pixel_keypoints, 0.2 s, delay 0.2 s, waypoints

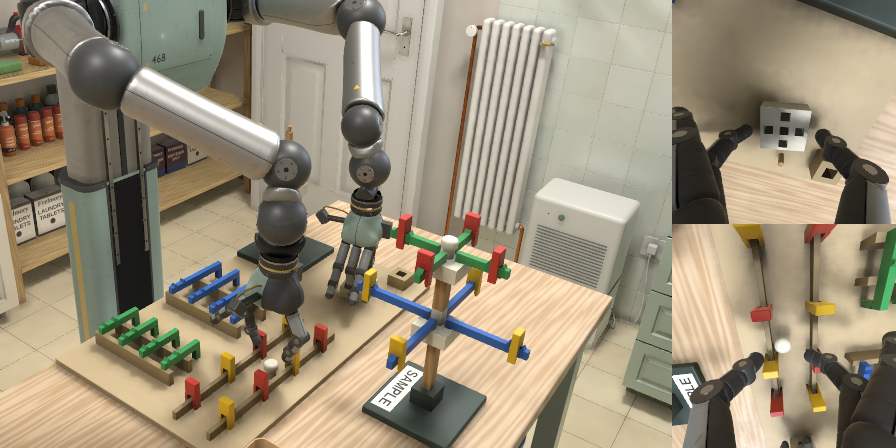R -104 195 1169, -11 87 49, -81 -36 46, 46, tips 0 -33 145, 23 103 129, 0 31 147, -23 103 129. L 47 104 1425, -6 89 45, 38 -39 84, 73, tips 0 46 145, 23 -100 131, 0 -44 147, -23 -100 132. Base. Camera 795, 6 -89 -46

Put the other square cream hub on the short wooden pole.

R440586501452693499419664501t500500500i500500500m500500500r500500500 L526507506530573503513603507t500497500i500497497m500503500r500497497 B500500500
